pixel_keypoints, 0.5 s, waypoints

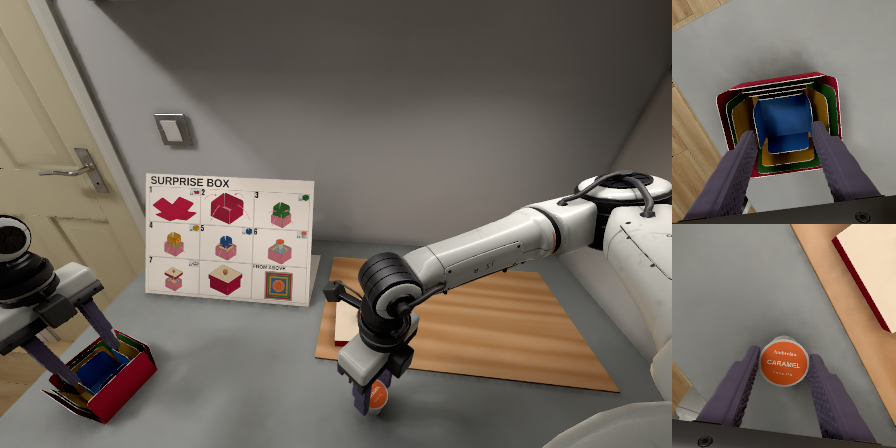R 64 288 476, 0 83 55, 71 -39 58, 50. L -427 235 484, 3 84 55, 39 -52 76, 58. Base. Camera 555, 0 -83 -56

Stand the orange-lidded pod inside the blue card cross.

R542688500523769503547727497 L214627489269677471239714516 B500500500
